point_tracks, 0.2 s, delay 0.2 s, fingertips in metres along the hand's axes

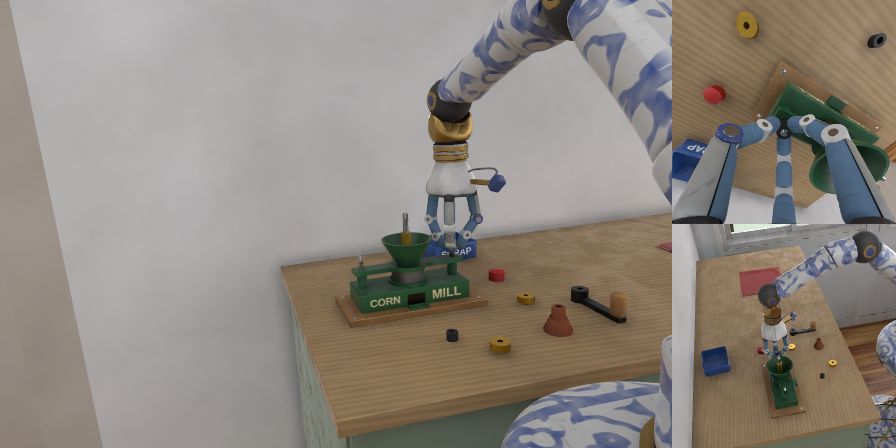R 209 34 923, 7 97 23, -97 12 -19, 12, tips 0 -14 146, 12 6 146, -13 8 146. Base. Camera 369, -8 -97 -23
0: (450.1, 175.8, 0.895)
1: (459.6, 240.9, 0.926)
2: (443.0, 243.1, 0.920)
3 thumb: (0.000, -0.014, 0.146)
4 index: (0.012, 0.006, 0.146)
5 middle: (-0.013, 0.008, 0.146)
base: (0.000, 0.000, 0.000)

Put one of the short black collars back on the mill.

0: (450.5, 180.0, 0.896)
1: (456.8, 245.2, 0.926)
2: (446.5, 246.6, 0.922)
3 thumb: (0.000, -0.006, 0.143)
4 index: (0.001, 0.002, 0.141)
5 middle: (-0.002, 0.001, 0.140)
